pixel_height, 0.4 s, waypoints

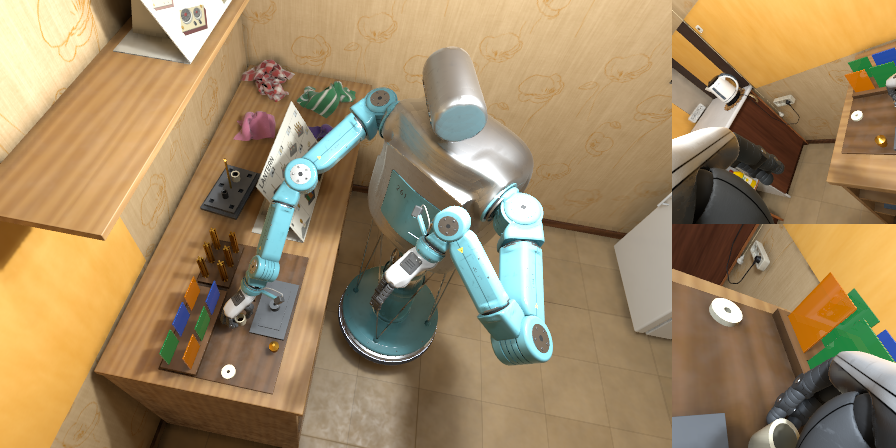R -212 1243 507, 0 100 0, -84 0 -54, 28, tips 16 24 125, 24 67 125, 6 68 126. L 193 884 444, 0 100 0, 77 0 64, 96, tips 15 12 123, 21 -106 124, 4 -106 125. Base. Camera 1271, 5 82 58, 100 -7 0

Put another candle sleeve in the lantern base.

R239318029500500500483t500509498i499495499m500496498 L393288388 B500500500
